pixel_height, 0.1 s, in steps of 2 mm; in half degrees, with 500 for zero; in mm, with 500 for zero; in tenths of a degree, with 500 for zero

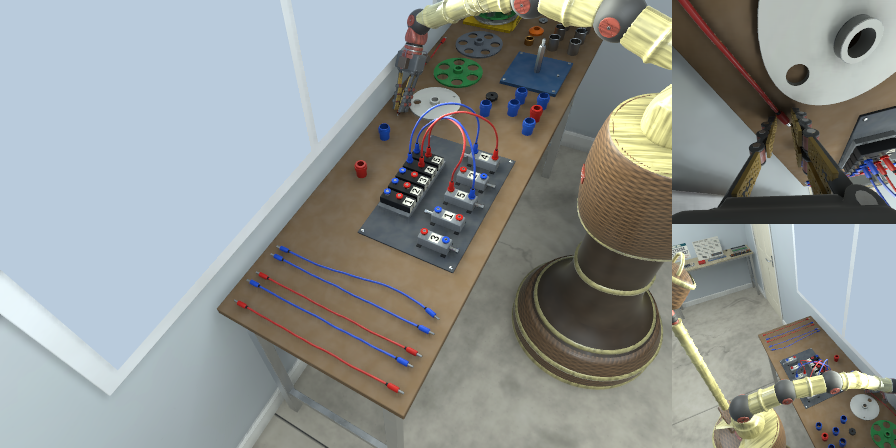R 97 1135 1425, -28 86 -44, 71 -12 -69, 23. Base. Camera 2012, -9 78 62, 99 11 0

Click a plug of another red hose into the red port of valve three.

R400104438500497500500 B500500500
